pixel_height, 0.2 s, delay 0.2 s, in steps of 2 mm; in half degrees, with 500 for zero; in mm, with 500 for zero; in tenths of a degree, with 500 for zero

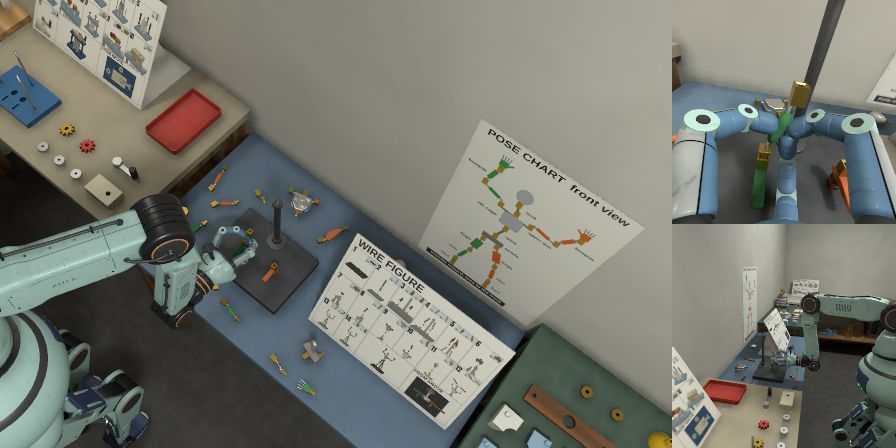R -77 1420 658, 66 2 75, 71 31 -63, 7, tips 0 -15 131, 7 7 130, -6 8 130. Base. Camera 2192, 8 89 44, 100 -9 0

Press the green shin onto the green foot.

R249238380500500500493t500508496i494493494m506493494
